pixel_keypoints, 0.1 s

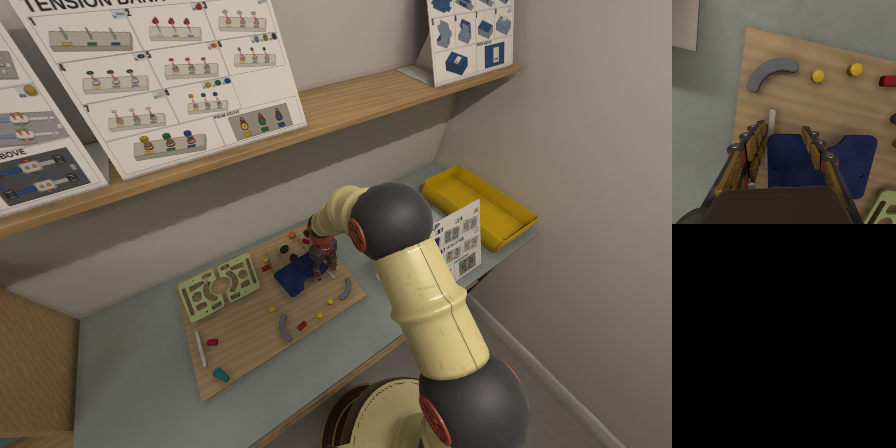R -44 181 941, 0 64 77, -68 56 -47, 57. Base. Camera 906, 0 -64 -77

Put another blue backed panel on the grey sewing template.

R491523526495540524487558524 B500500500
